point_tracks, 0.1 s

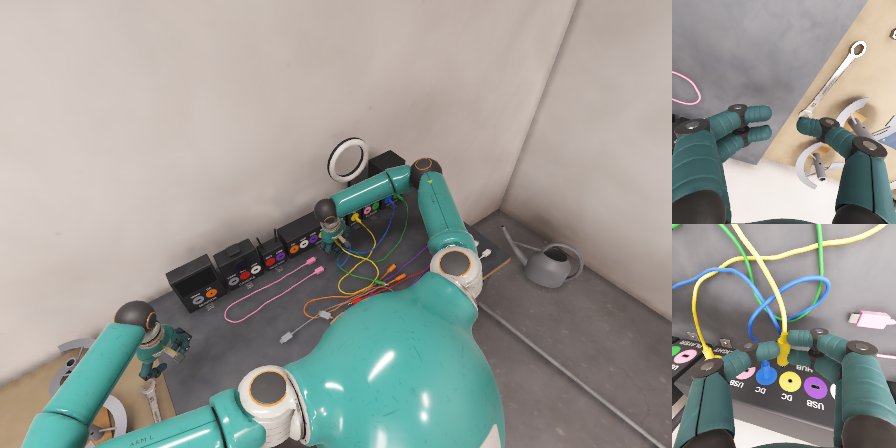R 8 73 1230, 16 47 87, -74 64 -22, 5, tips 0 -12 129, 12 10 130, -12 10 131. L -413 342 883, -5 65 76, -52 63 -58, 24, tips 0 21 130, 12 -20 131, -12 -20 131. Base. Camera 994, -6 -69 -72
0: (331.7, 228.0, 1.126)
1: (339.9, 241.5, 1.232)
2: (334.6, 246.2, 1.227)
3: (0.000, -0.012, 0.129)
4: (0.012, 0.010, 0.130)
5: (-0.012, 0.010, 0.131)
10: (153.8, 340.4, 0.792)
11: (163.0, 367.1, 0.870)
12: (176.9, 352.1, 0.895)
13: (0.000, 0.021, 0.130)
14: (0.012, -0.020, 0.131)
15: (-0.012, -0.020, 0.131)
base: (0.000, 0.000, 0.000)

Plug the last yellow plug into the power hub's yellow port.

0: (327.8, 228.7, 1.136)
1: (335.5, 242.4, 1.242)
2: (331.4, 246.2, 1.238)
3: (0.000, 0.002, 0.120)
4: (0.012, 0.000, 0.124)
5: (-0.012, -0.003, 0.124)
10: (153.8, 340.4, 0.792)
11: (162.9, 367.2, 0.870)
12: (177.0, 352.0, 0.896)
